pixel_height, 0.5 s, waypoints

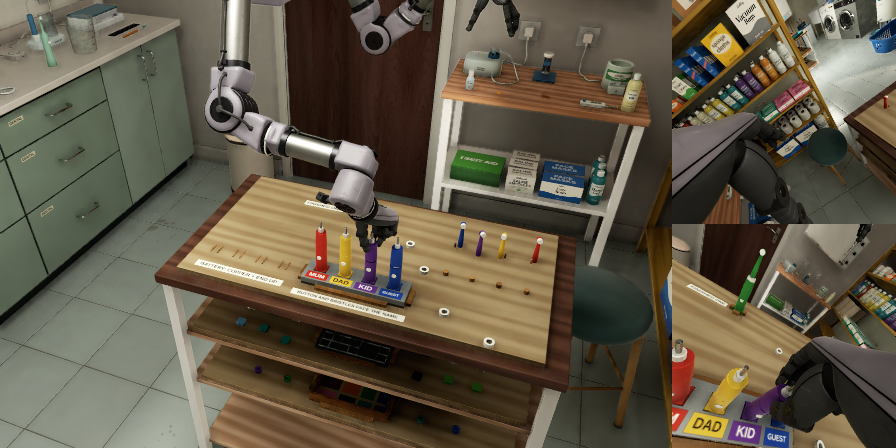R 82 805 1058, 1 100 0, 60 0 80, 19, tips 15 30 124, 22 64 125, 5 64 125, -11 40 64, -27 38 57. L 432 492 1632, 0 100 0, -94 0 35, 96, tips 15 12 123, 26 -105 124, 5 -106 125, -16 -106 122, -40 -102 103. Base. Camera 953, 0 58 82, 100 0 0

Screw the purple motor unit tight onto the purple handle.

R370242147500618500485t501512497i499494498m500494497r500500496l500500497 L490028461 B500500500
